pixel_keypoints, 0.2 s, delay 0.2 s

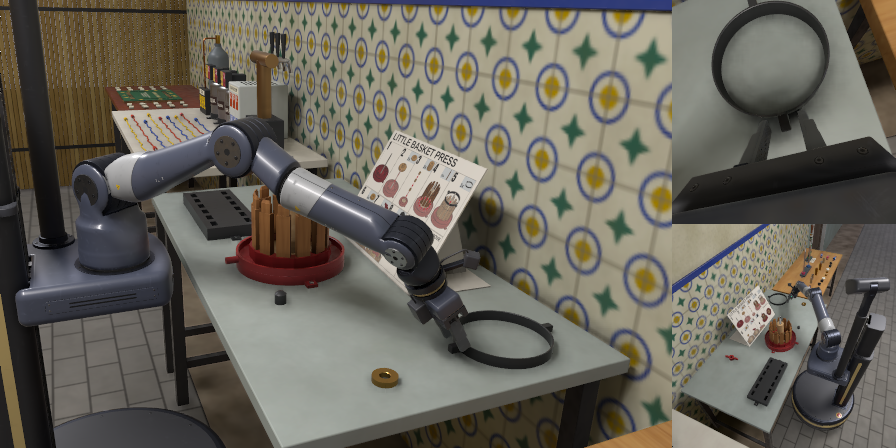R 211 200 1117, 44 76 47, 39 31 -87, 40. Base. Camera 587, 3 -94 -33

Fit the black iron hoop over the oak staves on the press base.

R592606505610669499623686511 B500500500
